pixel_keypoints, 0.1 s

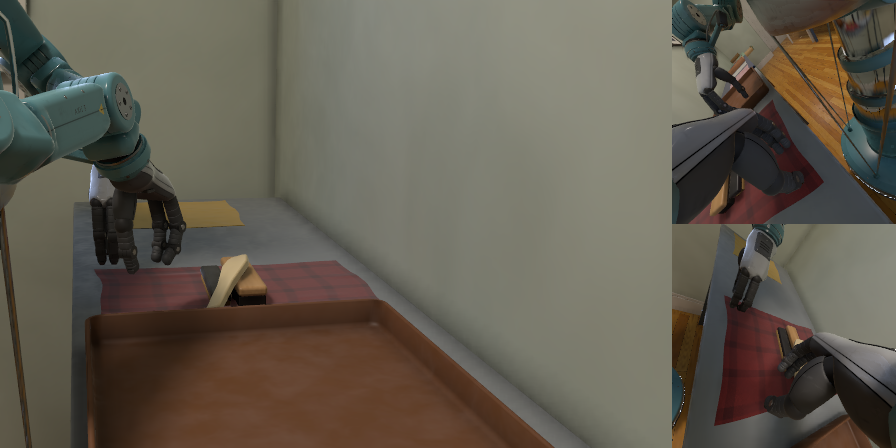R -237 42 1078, -3 98 22, 42 -18 89, 40, tips 15 19 124, 21 75 125, 4 74 125. L -341 40 1276, -3 98 20, -26 -20 95, 40, tips 15 -20 124, 21 -74 125, 4 -75 125. Base. Camera 353, 3 -98 -21

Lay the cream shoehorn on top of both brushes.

R321402502307549507342538497t500500500i500500500m500500500 L269419500271532502271546498t500500500i500500500m500500500 B500500500
